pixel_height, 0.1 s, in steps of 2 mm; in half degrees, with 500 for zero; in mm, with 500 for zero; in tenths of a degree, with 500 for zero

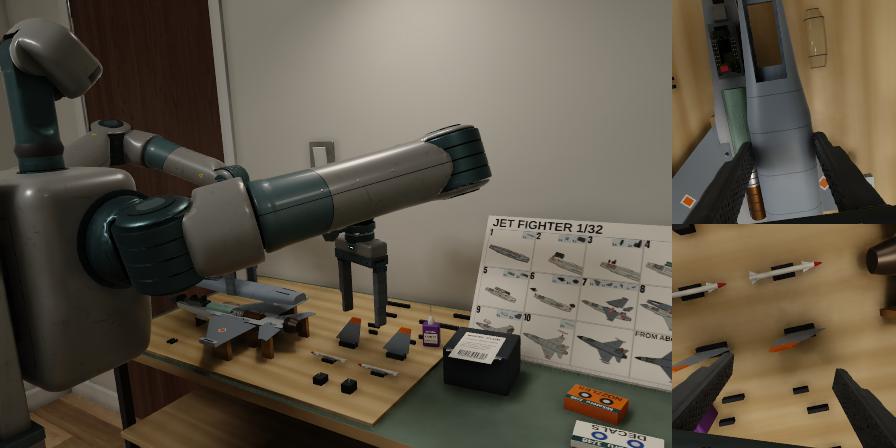R 34 431 1114, 0 100 1, -57 -1 82, 107. L -256 402 1264, 1 100 0, 57 -1 82, 64. Base. Camera 1315, -1 20 98, 100 6 0

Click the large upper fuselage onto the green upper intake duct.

R363311442 L240285457499500500494 B500500500
